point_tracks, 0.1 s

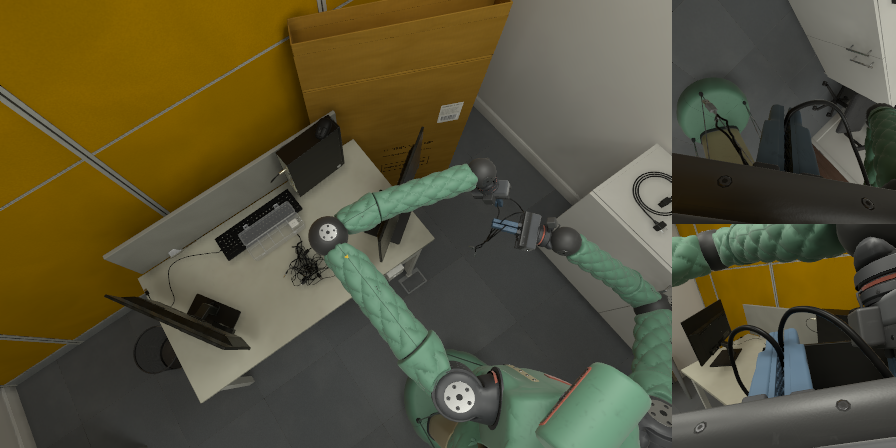R 499 -1 1262, -96 -26 14, 28 -94 21, 3. L 553 -72 1378, 55 40 73, 78 5 -62, 3. Camera 1830, -8 -32 -94
0: (534.5, 232.7, 1.246)
1: (494.3, 226.2, 1.260)
2: (495.8, 219.2, 1.265)
10: (487.8, 185.3, 1.290)
11: (501.0, 201.9, 1.371)
12: (494.1, 201.8, 1.385)

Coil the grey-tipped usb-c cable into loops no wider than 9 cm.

0: (534.5, 232.7, 1.246)
1: (494.5, 225.7, 1.260)
2: (495.7, 219.7, 1.264)
10: (487.8, 192.4, 1.323)
11: (498.8, 208.3, 1.409)
12: (487.5, 207.5, 1.429)
